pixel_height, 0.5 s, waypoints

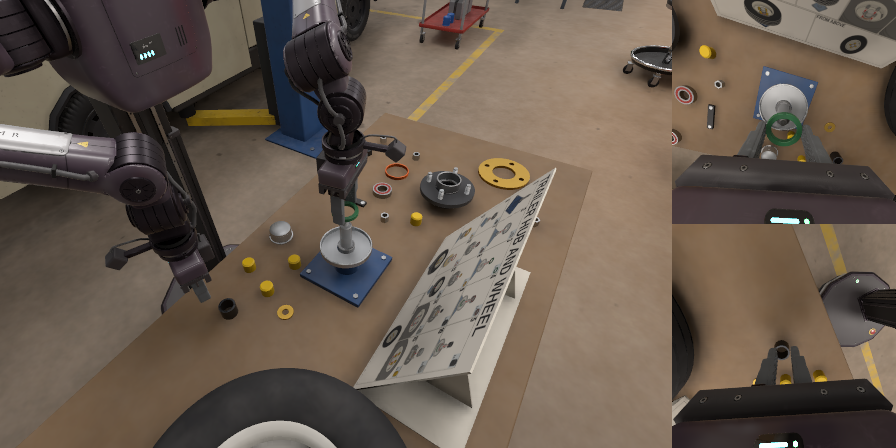R -271 568 403, 1 100 0, -55 0 84, 19. L 0 478 519, 0 100 1, -39 1 -92, 50. Base. Camera 664, -3 71 71, 100 4 0

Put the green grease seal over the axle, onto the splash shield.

R200288096 L345221146500500500489
